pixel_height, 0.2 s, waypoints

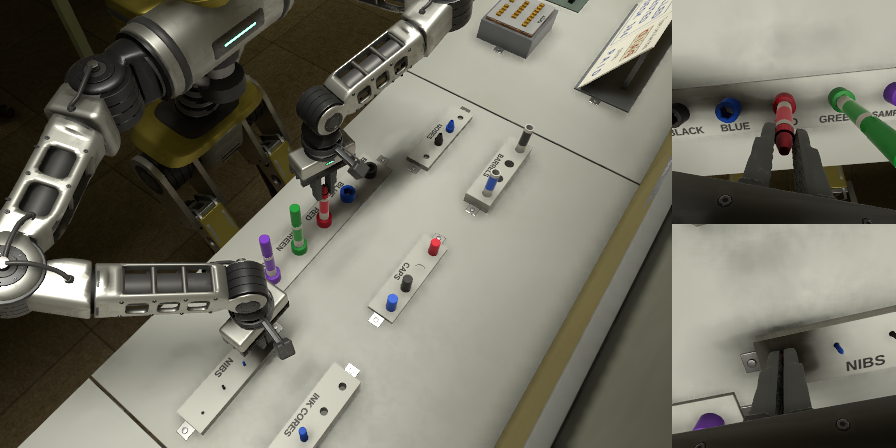R -129 870 323, 0 100 0, -61 0 -80, 3. L -24 790 588, 0 100 0, -83 0 -56, 18. Base. Camera 906, 0 84 54, 100 0 0

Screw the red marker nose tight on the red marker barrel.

R262338035500499500497 L323189116500572499510 B500500500
